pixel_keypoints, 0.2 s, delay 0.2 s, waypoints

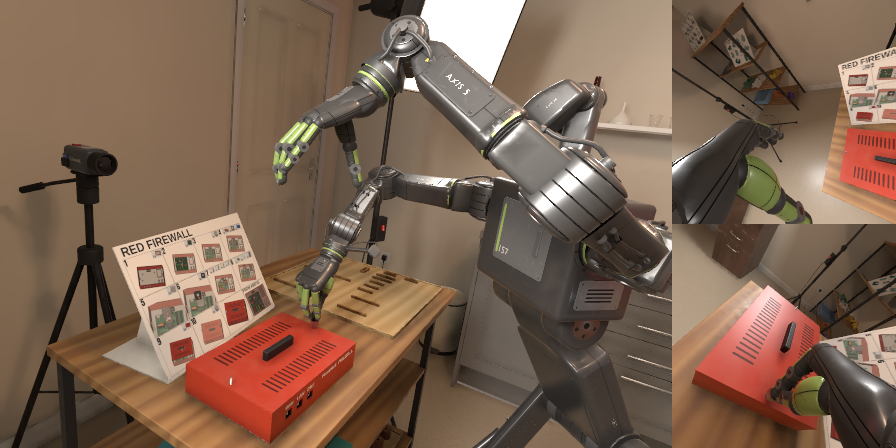R -50 216 991, -13 96 24, -59 12 -80, 0, tips 11 43 124, 22 45 124, 7 54 126, -10 42 56, -22 42 51. L -24 -70 619, -11 96 25, 97 4 25, 96, tips 15 12 123, 21 -106 124, 4 -106 125, -13 -107 122, -28 -104 102. Base. Camera 568, 11 -96 -25

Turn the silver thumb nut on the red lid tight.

R484568502483636501477638505t506512495i499499499m499491496r500500500l500500499 L491305499520433499445425499 B500500500
